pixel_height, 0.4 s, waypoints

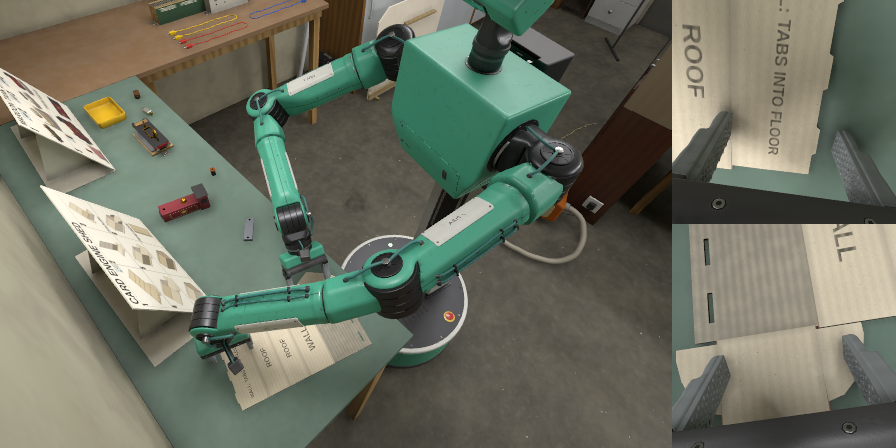R -3 960 499, 27 82 -51, -88 0 -48, 90. L -190 963 327, 6 100 3, -92 6 -39, 79. Base. Camera 978, 5 80 60, 100 -7 0

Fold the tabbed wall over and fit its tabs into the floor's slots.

R311290006501500500501 L236349014500500499501 B500500500
